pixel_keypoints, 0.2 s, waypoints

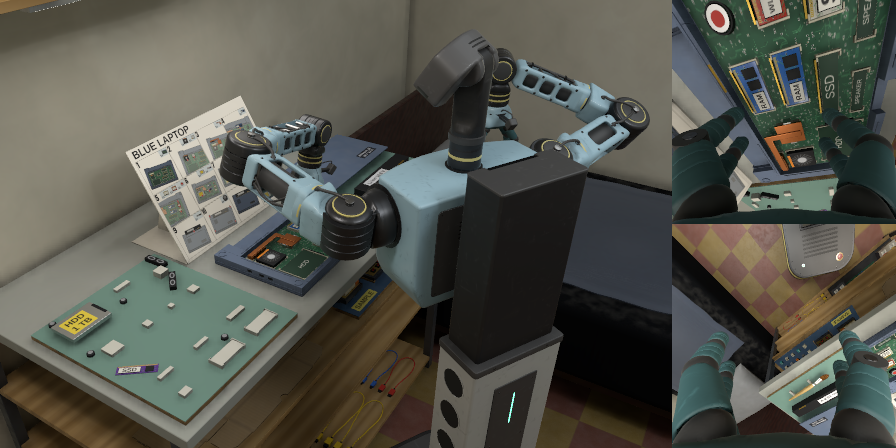R 370 -168 1577, 0 85 53, -95 16 -25, 112, tips 19 -66 131, 19 66 131, -19 66 131, -19 -66 131. L -86 -24 1638, -15 90 41, 67 39 -62, 80, tips 19 47 130, 19 -49 130, -19 -49 130, -19 49 130. Base. Camera 1740, 0 -85 -53

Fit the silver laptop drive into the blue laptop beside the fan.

R657326500r500500500 L446429471452511469430482478t500504501i500498501m500498501r500502501 B500500500
